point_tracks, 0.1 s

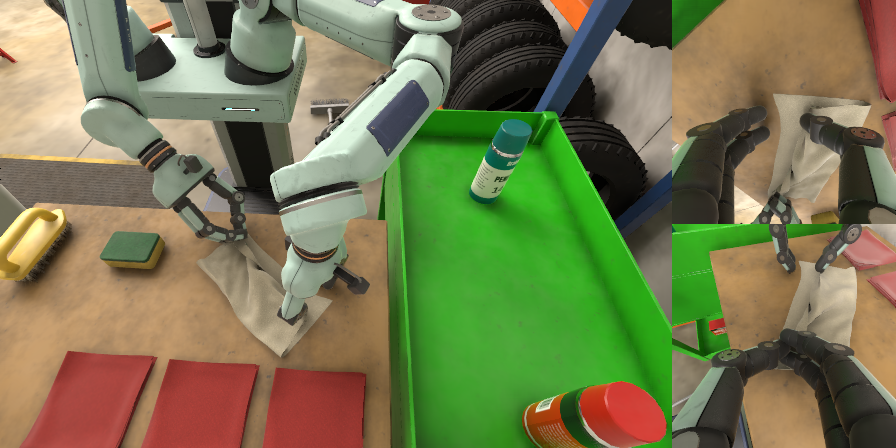R -196 13 640, 63 70 34, -49 70 -52, 0, tips 0 -3 173, 15 4 177, -15 3 176. L -42 118 563, -9 53 84, -52 70 -49, 41, tips 0 32 177, 15 -31 178, -15 -31 178. Camera 1345, -2 -60 -80
0: (189.2, 185.2, 0.599)
1: (239.8, 226.1, 0.645)
2: (233.3, 233.2, 0.635)
3: (0.000, -0.003, 0.173)
4: (0.015, 0.004, 0.177)
5: (-0.015, 0.003, 0.176)
10: (312.9, 261.1, 0.462)
11: (300.8, 304.8, 0.548)
12: (320.1, 276.9, 0.578)
13: (0.000, 0.032, 0.177)
14: (0.015, -0.031, 0.178)
15: (-0.015, -0.031, 0.178)

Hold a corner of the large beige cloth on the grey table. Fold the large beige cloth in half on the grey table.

0: (190.1, 186.6, 0.603)
1: (240.3, 227.1, 0.650)
2: (233.8, 234.2, 0.640)
3: (0.000, 0.017, 0.161)
4: (0.015, -0.015, 0.167)
5: (-0.015, -0.015, 0.167)
10: (313.1, 262.3, 0.463)
11: (301.2, 305.4, 0.550)
12: (320.4, 277.3, 0.580)
